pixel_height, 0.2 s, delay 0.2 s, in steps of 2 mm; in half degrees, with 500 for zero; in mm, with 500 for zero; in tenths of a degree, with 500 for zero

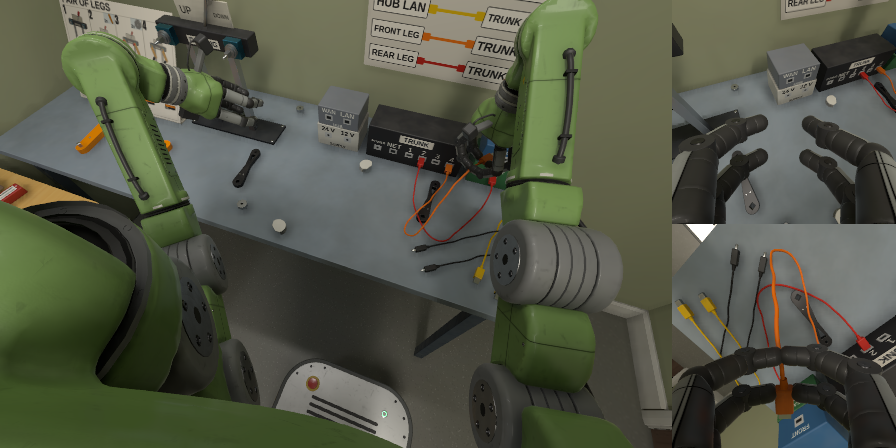R 286 444 422, 0 100 0, -51 -1 86, 0, tips 18 -7 130, 18 4 130, -18 14 130, -18 -14 130. L -187 386 541, 53 64 56, 73 0 -68, 30, tips 18 24 146, 18 -23 146, -18 -23 146, -18 24 147. Base. Camera 1396, 0 84 54, 100 0 0

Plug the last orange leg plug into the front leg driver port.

R503174468500463500500t501516487i500475479m500475482r500526482 L246105505500500500499i500500500m500499500r500500500 B500500500
